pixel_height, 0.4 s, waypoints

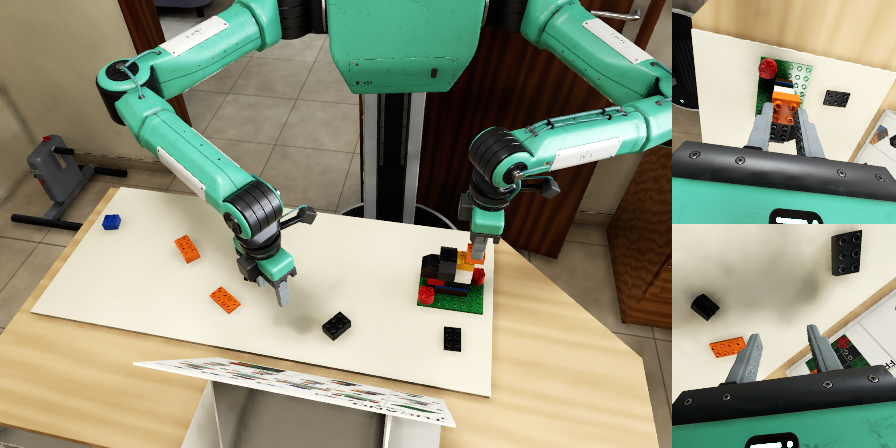R -153 766 554, 1 100 0, 69 -1 -73, 52. L 222 721 604, -1 100 1, -20 0 -98, 25. Base. Camera 877, -4 73 68, 100 5 0

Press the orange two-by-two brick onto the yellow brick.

L477248148500500500475 B500500500
